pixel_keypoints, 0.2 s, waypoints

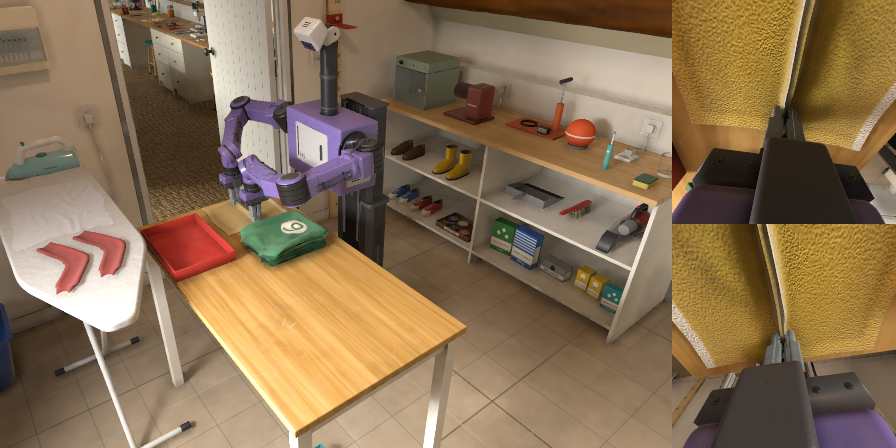R -404 -93 2040, 0 87 50, -80 30 -52, 7. L -302 -22 1918, 0 86 50, 80 -30 52, 8. Base. Camera 1763, 0 -86 -50

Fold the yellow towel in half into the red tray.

R396424500400464499397465502 L417448501422490499417493502 B500500500
